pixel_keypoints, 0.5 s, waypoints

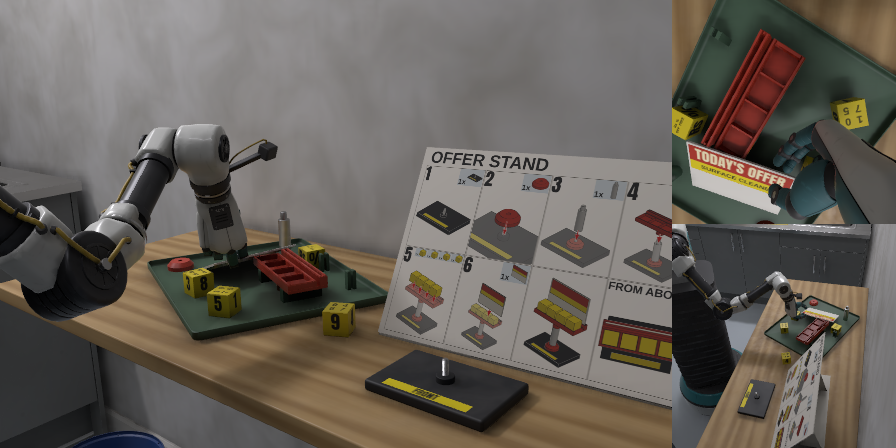R -187 35 1245, -14 31 94, 31 91 -26, 20, tips 15 29 124, 23 64 126, 6 64 126, -10 41 66, -22 39 60. Base. Camera 424, -4 -97 -25

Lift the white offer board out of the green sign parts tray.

R397519511393530510400564509t500500500i500500500m500500500r500500500l501500500 B500500500
